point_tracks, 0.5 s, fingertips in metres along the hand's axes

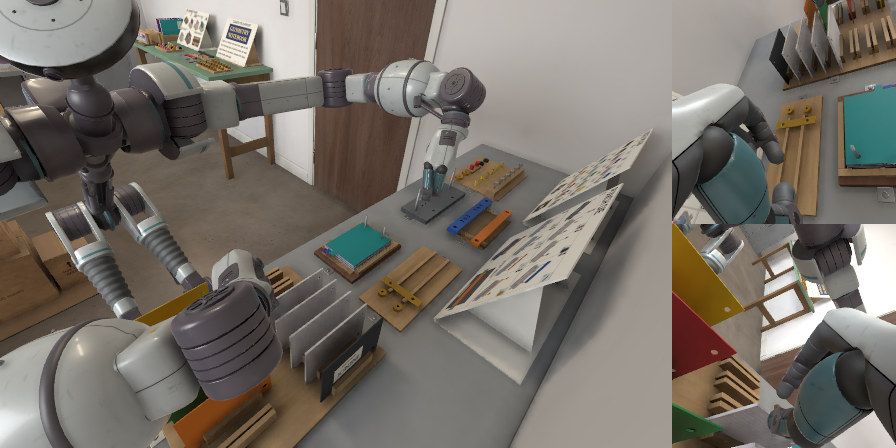R -122 123 559, 26 38 89, -52 -72 46, 4, tips 22 41 153, 24 76 155, 8 54 93. L 229 -75 802, -6 79 62, 30 -58 76, 12, tips 24 -35 133, 26 -81 135, 8 -54 93. Base. Camera 584, 6 -78 -62
0: (226.3, 277.5, 0.453)
1: (268.0, 298.8, 0.554)
2: (262.3, 287.6, 0.565)
3 thumb: (0.022, 0.041, 0.153)
4 index: (0.024, 0.076, 0.155)
5 middle: (0.008, 0.054, 0.093)
10: (438.6, 148.8, 0.728)
11: (426.9, 190.0, 0.814)
12: (425.8, 196.5, 0.790)
13 thumb: (0.024, -0.035, 0.133)
14 index: (0.026, -0.081, 0.135)
15 middle: (0.008, -0.054, 0.093)
base: (0.000, 0.000, 0.000)

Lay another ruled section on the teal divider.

0: (229.5, 292.7, 0.474)
1: (268.6, 309.7, 0.576)
2: (264.0, 300.5, 0.585)
3 thumb: (0.022, 0.045, 0.153)
4 index: (0.025, 0.069, 0.155)
10: (438.7, 148.9, 0.728)
11: (427.0, 190.1, 0.814)
12: (425.9, 196.6, 0.790)
15 middle: (0.008, -0.055, 0.092)
